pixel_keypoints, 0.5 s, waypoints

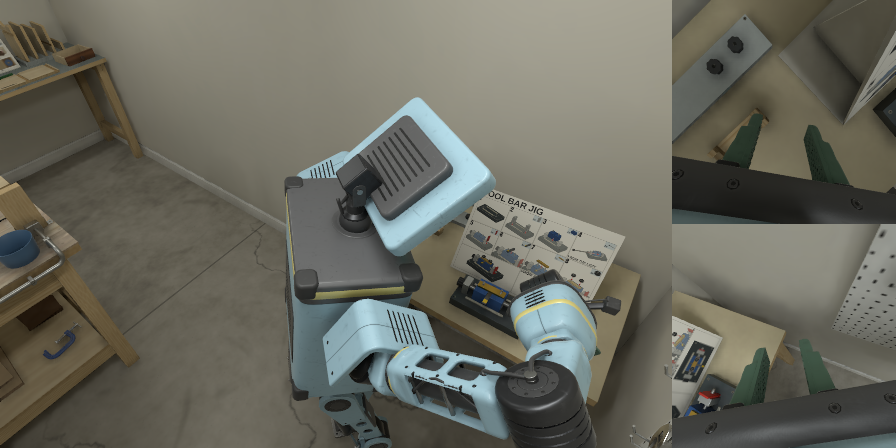R 533 246 870, 68 57 47, -8 69 -72, 34. L 397 -49 1448, 33 70 64, -7 69 -72, 47. Base. Camera 1125, -5 -73 -69

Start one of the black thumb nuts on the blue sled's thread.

R727633500746656500755690500 L623429576624473579615457576 B500500500
